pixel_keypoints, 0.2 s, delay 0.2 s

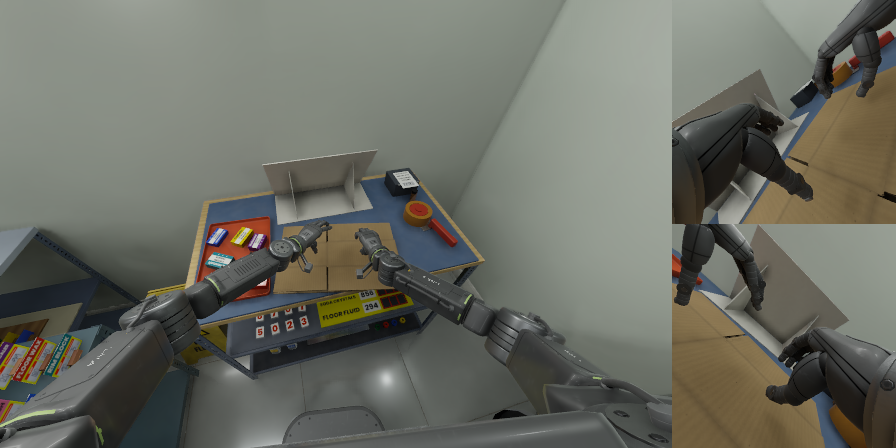R 84 70 802, -16 21 96, -25 -95 16, 36, tips 13 15 104, 18 64 105, 3 64 105, -10 64 102, -23 66 92. L -48 53 802, 30 25 92, -48 87 -8, 81, tips 13 10 103, 18 -89 104, 3 -90 105, -11 -90 102, -24 -88 86. Base. Head -5 47. Camera 1565, 0 -68 -74

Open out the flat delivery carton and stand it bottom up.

R532525509525545507520518509t500500500i500500500m500500500r500500500l500500500 L471514511479543509492505510 B500500500
